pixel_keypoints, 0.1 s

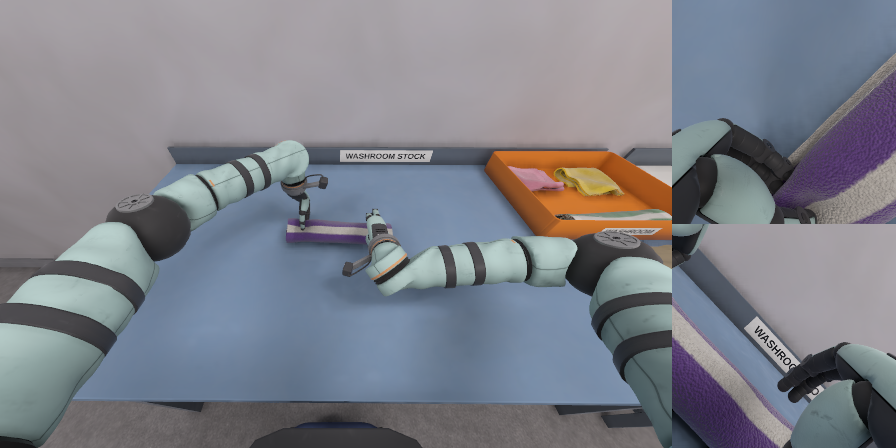R 90 22 588, 1 20 98, 2 -98 20, 60, tips 13 3 105, 17 76 105, 4 75 105. L -92 1 638, -1 97 25, -2 25 -97, 18, tips 12 -22 105, 18 -53 105, 3 -53 106. Base. Head 0 34. Camera 1295, 0 -69 -73

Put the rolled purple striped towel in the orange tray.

R541502512t500500500i500499500m500499500 L466435501466500513468498490t500496499i500501500m500500499 B500500500 E500499
